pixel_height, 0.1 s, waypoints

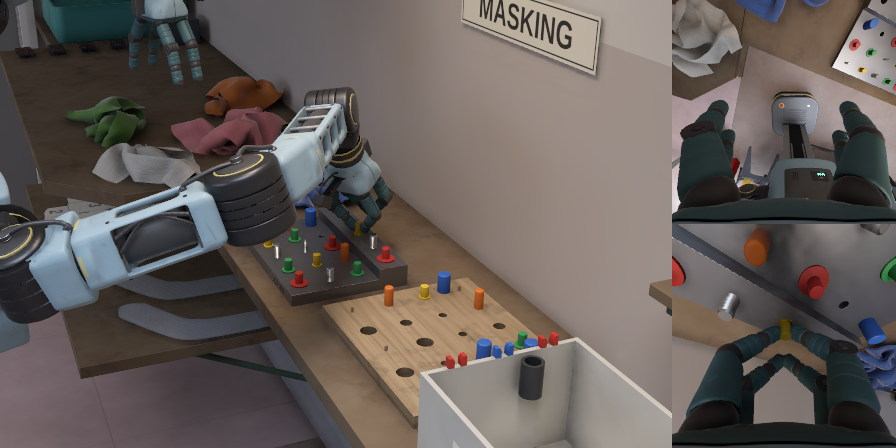R 45 608 1429, 24 90 36, -83 0 55, 4, tips 18 -9 130, 19 12 130, -19 4 130, -19 -5 130. L -280 397 1555, 0 100 0, 67 0 -74, 112, tips 19 66 131, 19 -66 131, -19 -66 131, -19 66 131. Base. Camera 667, 0 40 92, 100 0 0

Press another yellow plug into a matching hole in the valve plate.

R365215061500499499496t500524486i500463475m500467475r500533475 L164066271500500500500 B500500500
